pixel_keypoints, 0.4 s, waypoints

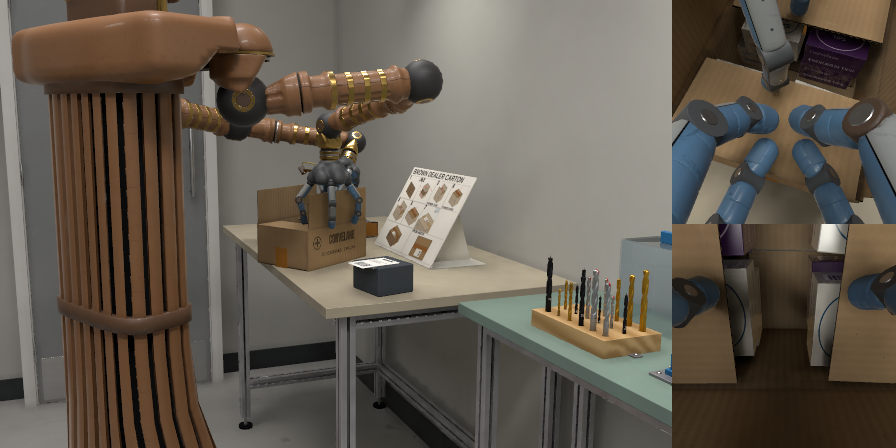R -21 -15 2181, -1 99 16, 99 -1 11, 131, tips 0 -75 178, 74 0 179, 0 76 179, -75 0 179. L -15 -73 2324, -28 75 -60, -82 -51 -25, 21, tips 0 19 179, 19 0 179, -1 -21 181, -23 0 181. Base. Camera 467, 0 -99 -16

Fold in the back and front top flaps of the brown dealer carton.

R492434500469492500515492500t500501500i502501500m499500500r499500500 L496395521486432522494439523t500500500i501500500m501501498r503500499 B500500500
